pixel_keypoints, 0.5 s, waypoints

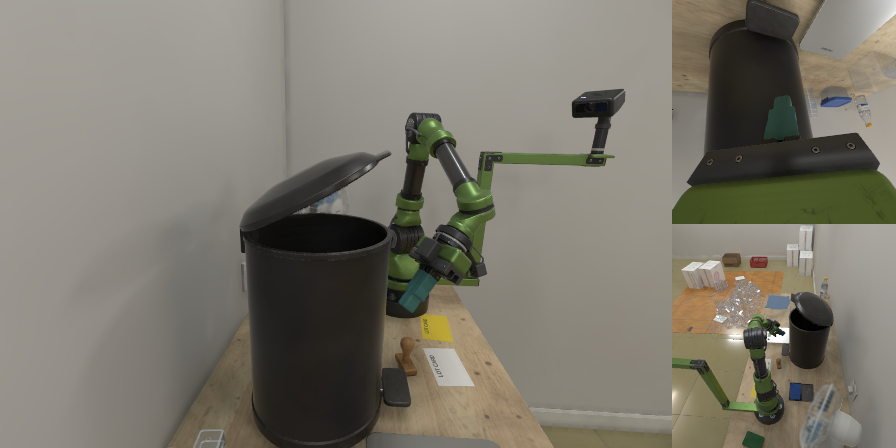R 131 142 602, -59 80 -9, 45 23 -86, 0. Camera 503, 2 -97 -26

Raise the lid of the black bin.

R611451467564520452572525451
